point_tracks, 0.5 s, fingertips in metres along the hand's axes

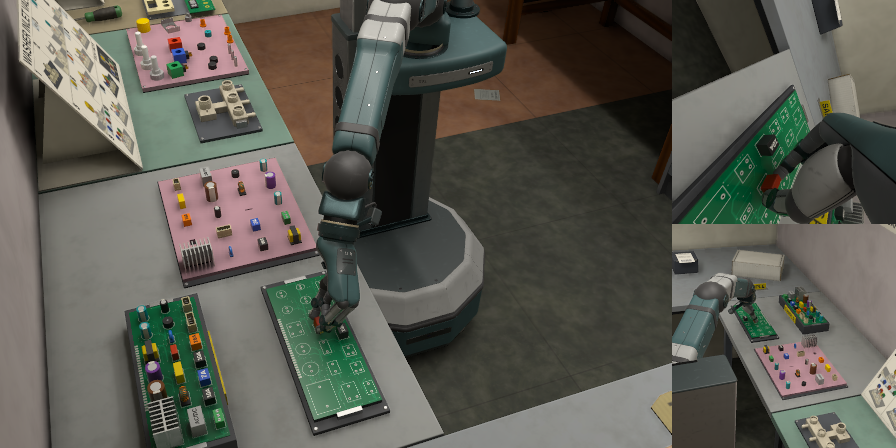R -27 154 1134, -46 72 52, 32 68 -66, 6, tips 14 31 124, 16 59 126, 6 45 63. Base. Camera 909, 0 -74 -67
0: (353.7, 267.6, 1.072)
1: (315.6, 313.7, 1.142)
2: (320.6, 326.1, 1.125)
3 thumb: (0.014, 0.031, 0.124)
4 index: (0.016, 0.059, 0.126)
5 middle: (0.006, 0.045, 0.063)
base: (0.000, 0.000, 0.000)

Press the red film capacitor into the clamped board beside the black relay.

0: (354.3, 266.0, 1.081)
1: (315.3, 315.9, 1.143)
2: (319.3, 325.1, 1.129)
3 thumb: (0.016, 0.043, 0.121)
4 index: (0.017, 0.048, 0.122)
